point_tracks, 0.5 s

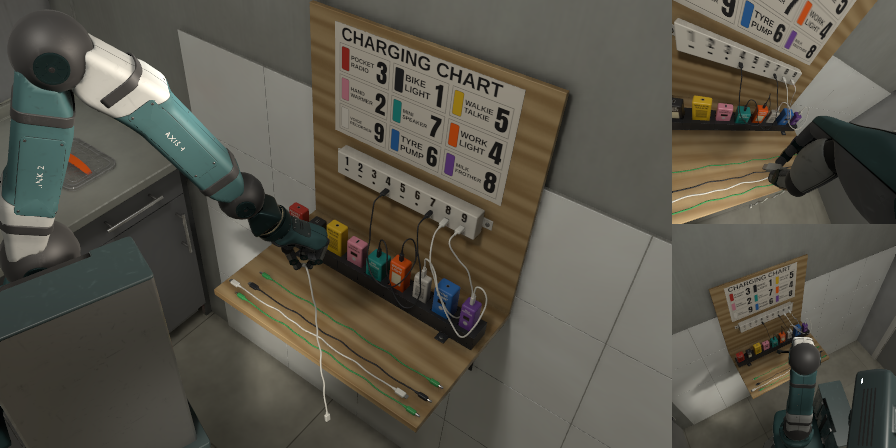R -60 75 1252, -9 65 75, 99 -3 14, 1, tips 15 35 124, 16 57 126, 7 45 63. Base. Camera 1989, 0 -74 -67
0: (306.7, 220.9, 1.161)
1: (297.6, 263.1, 1.250)
2: (308.8, 262.6, 1.253)
3: (0.015, 0.035, 0.124)
4: (0.016, 0.057, 0.126)
5: (0.007, 0.045, 0.063)
base: (0.000, 0.000, 0.000)

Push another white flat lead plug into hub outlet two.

0: (307.0, 220.7, 1.162)
1: (298.1, 262.9, 1.251)
2: (308.8, 262.4, 1.254)
3: (0.017, 0.046, 0.120)
4: (0.018, 0.046, 0.122)
5: (0.006, 0.045, 0.063)
base: (0.156, -0.020, -0.270)
